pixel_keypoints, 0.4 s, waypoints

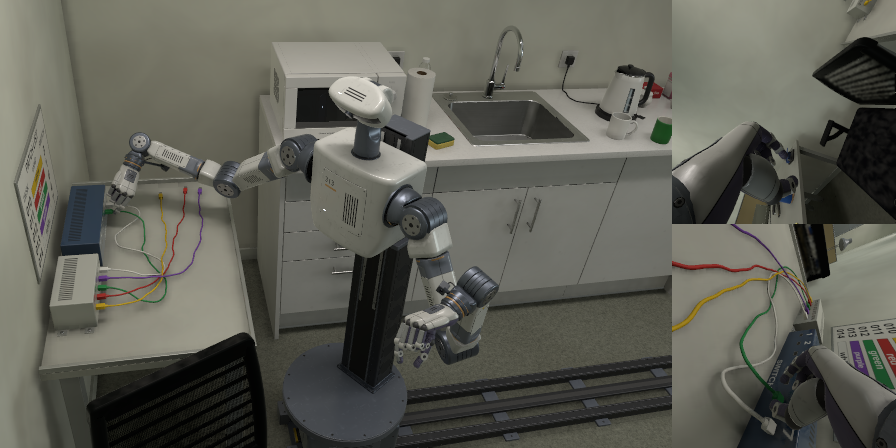R -727 -57 2130, -60 72 36, 23 58 -78, 15, tips 15 26 124, 16 68 125, 6 43 74, -10 40 66, -21 39 59. L 159 294 1395, -30 95 -3, 87 28 39, 15, tips 15 -26 124, 15 -69 125, 6 -44 74, -10 -41 66, -22 -39 59. Base. Camera 1303, 8 -82 -57

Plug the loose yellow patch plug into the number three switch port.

R307413484292448489289453493t500500500i500500500m500500500r500501500l500500500 L588622500t500500500i500500500m500500500r500500500l501500500 B500500500
